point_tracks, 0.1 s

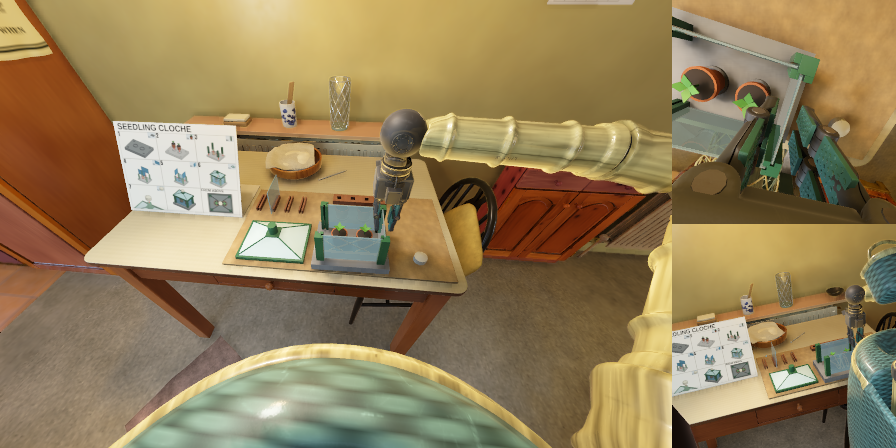R 128 -12 595, 0 69 72, 100 7 -6, 24. Camera 1319, 0 -70 -72
0: (391.5, 181.1, 0.508)
1: (374.9, 218.1, 0.596)
2: (391.6, 219.2, 0.593)

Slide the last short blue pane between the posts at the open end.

0: (386.4, 168.9, 0.495)
1: (369.4, 208.5, 0.582)
2: (388.0, 209.7, 0.580)
